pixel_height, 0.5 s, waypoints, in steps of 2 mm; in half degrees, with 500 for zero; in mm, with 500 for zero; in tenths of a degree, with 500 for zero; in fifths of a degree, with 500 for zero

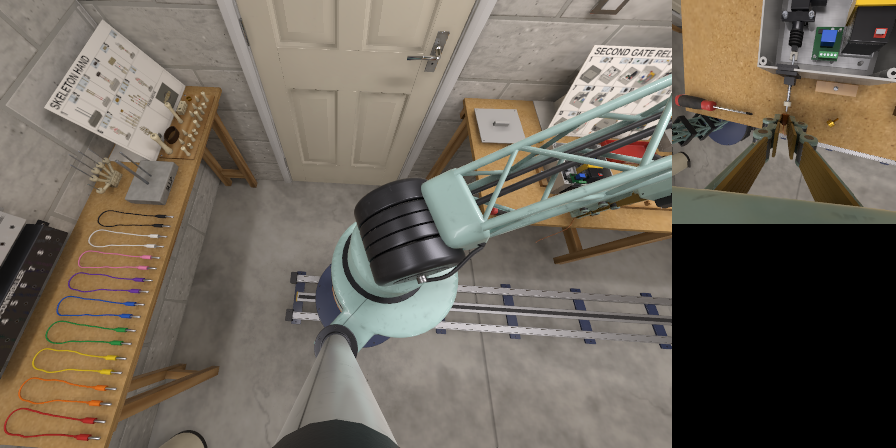R 842 759 343, -26 97 2, 96 26 -6, 13. Base. Head -45 69. Camera 1627, 0 93 36, 100 0 0

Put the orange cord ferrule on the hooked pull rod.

R578208432505499500488 B500500500
